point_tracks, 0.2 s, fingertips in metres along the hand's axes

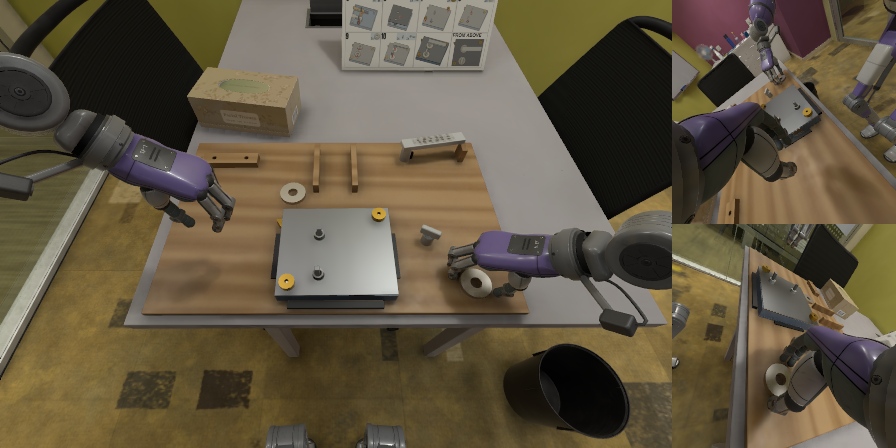R 239 96 503, 0 53 85, -86 -43 26, 59, tips 15 11 124, 24 85 126, 6 84 125, -10 40 66. L -199 -6 446, 0 53 85, -100 0 0, 27, tips 15 -26 124, 24 -68 126, 6 -68 126, -10 -40 66. Base. Head 0 58. Camera 1245, 0 -53 -85
0: (513.0, 246.9, 0.401)
1: (500.3, 291.4, 0.492)
2: (454.1, 269.1, 0.513)
3 thumb: (0.015, 0.011, 0.124)
4 index: (0.024, 0.085, 0.126)
5 middle: (0.006, 0.084, 0.125)
6 ring: (-0.010, 0.040, 0.066)
10: (162.0, 162.7, 0.344)
11: (185.7, 219.3, 0.446)
12: (217.5, 219.2, 0.446)
13 thumb: (0.015, -0.026, 0.124)
14 index: (0.024, -0.068, 0.126)
15 middle: (0.006, -0.068, 0.126)
16 ring: (-0.010, -0.040, 0.066)
base: (0.000, 0.000, 0.000)
head: (0.002, 1.011)

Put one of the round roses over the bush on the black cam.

0: (512.4, 247.8, 0.403)
1: (500.4, 292.1, 0.494)
2: (453.4, 269.3, 0.516)
3 thumb: (0.015, 0.009, 0.124)
5 middle: (0.006, 0.085, 0.126)
10: (162.0, 162.6, 0.344)
11: (185.5, 219.2, 0.446)
12: (217.6, 219.1, 0.446)
14 index: (0.024, -0.069, 0.126)
15 middle: (0.006, -0.069, 0.126)
16 ring: (-0.010, -0.040, 0.065)
base: (0.000, 0.000, -0.001)
